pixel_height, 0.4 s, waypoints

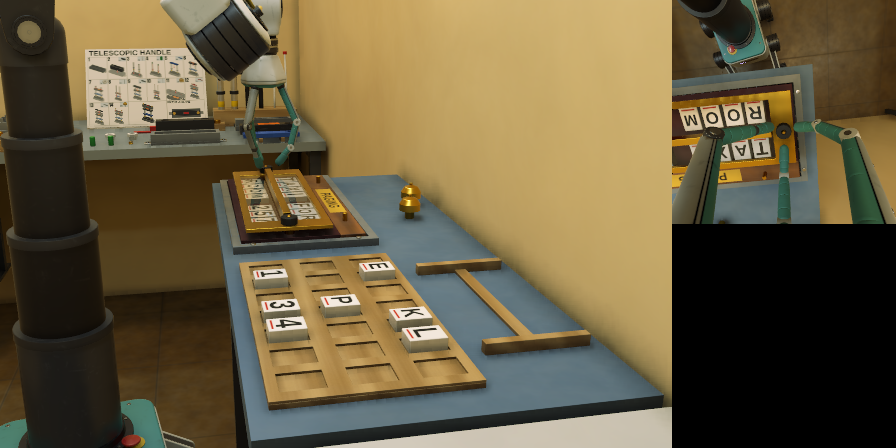R -138 303 1433, 0 100 0, 43 0 90, 35, tips 0 -24 199, 20 12 200, -20 12 199. Base. Camera 360, 0 29 96, 100 0 0

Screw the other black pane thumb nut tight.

R264166043500500500499t500500500i499500500m500500500 B500499500
